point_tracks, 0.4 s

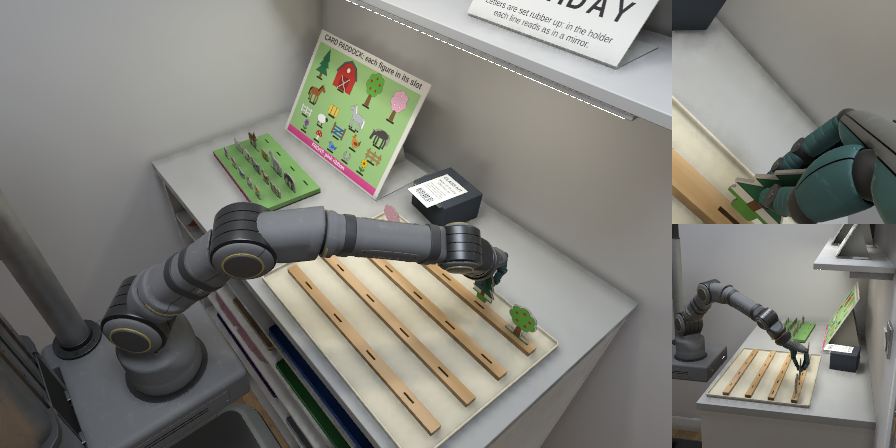R 276 109 889, 9 69 72, 81 -47 36, 0, tips 12 34 104, 17 45 105, 3 45 105. Base. Camera 769, -1 -73 -68
0: (493.2, 238.4, 0.803)
1: (479.7, 284.4, 0.886)
2: (487.2, 278.8, 0.893)
3: (0.012, 0.034, 0.104)
4: (0.017, 0.045, 0.105)
5: (0.003, 0.045, 0.105)
base: (0.000, 0.000, 0.000)

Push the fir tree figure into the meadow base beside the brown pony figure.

0: (490.3, 230.9, 0.800)
1: (476.9, 277.7, 0.883)
2: (484.5, 272.2, 0.890)
3: (0.014, 0.048, 0.099)
4: (0.017, 0.035, 0.101)
5: (0.004, 0.041, 0.103)
